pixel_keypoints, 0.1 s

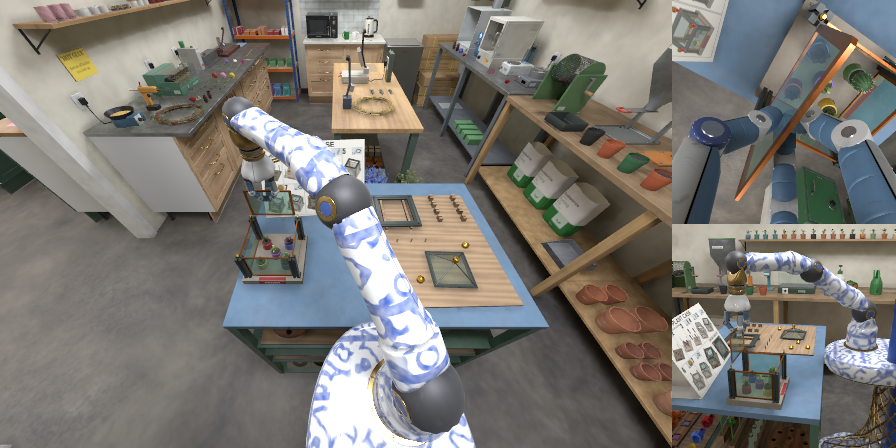R -211 -85 695, 0 62 78, 0 78 -62, 0, tips 0 -10 147, 6 4 145, -5 4 145. Base. Head 0 49. Camera 1605, 0 -66 -75

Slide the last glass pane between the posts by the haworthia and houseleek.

R421412507433454510431464502t500516491i483490487m518489486 B500500500 E499500
